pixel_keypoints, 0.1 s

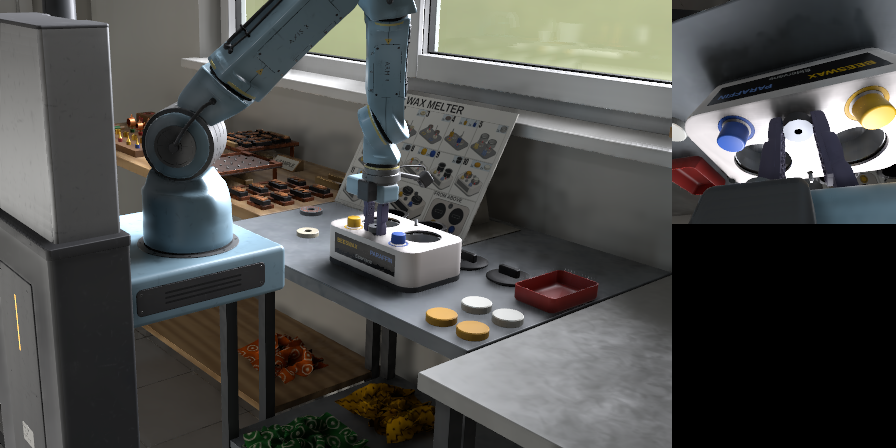R 80 7 1552, -2 96 29, -61 -25 76, 24. Base. Camera 556, 2 -96 -29

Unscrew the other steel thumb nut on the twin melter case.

R545408500553510496532498504
